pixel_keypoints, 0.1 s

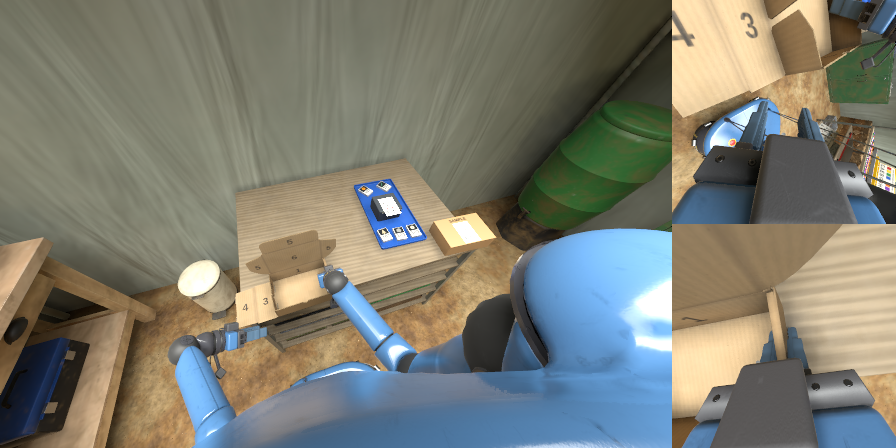R -35 210 934, -17 9 98, 95 -24 19, 13. L -269 377 786, 70 11 70, 71 -21 -67, 44. Base. Head -17 52. Camera 1691, 0 -62 -79

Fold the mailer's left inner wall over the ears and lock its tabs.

R495581505488575505492573503 L385692525424665525417668522 B500500500
